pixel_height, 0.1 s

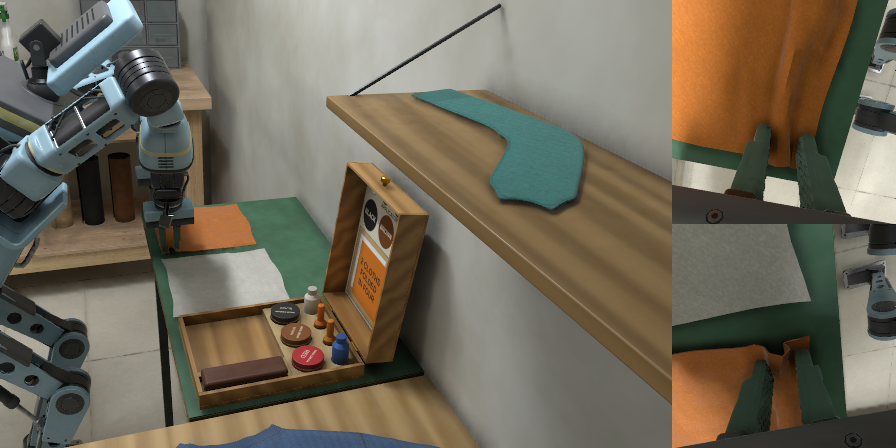R -360 784 1423, -6 98 16, -94 0 -35, 19. L -428 784 1620, 7 98 -17, -94 0 -35, 22. Base. Camera 799, 3 44 90, 100 -6 0

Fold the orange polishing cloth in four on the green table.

R170245013500500500498 L161209013501500500499 B500500500
